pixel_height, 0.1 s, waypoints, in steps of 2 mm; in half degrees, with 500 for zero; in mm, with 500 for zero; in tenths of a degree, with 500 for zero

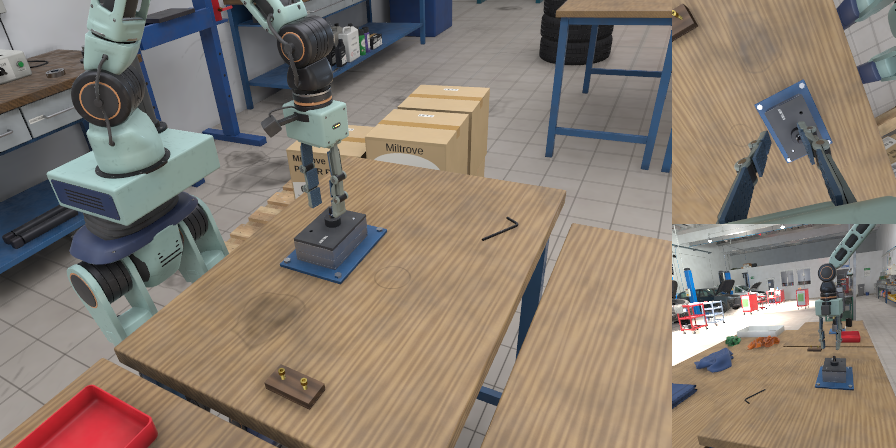R -68 461 828, -1 100 0, -73 -1 68, 48. Base. Camera 1477, -6 53 85, 99 11 0

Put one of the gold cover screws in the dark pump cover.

R319216508500474500500 B500500500
